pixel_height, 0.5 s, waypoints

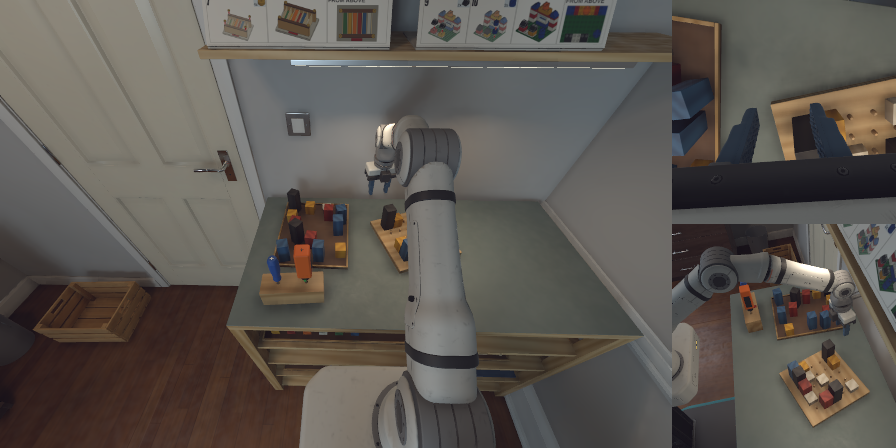R 158 603 754, -2 100 8, 98 0 19, 47. Base. Camera 755, 0 72 69, 100 0 0

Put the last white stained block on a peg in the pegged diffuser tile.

R329184162510514502500 B500500500
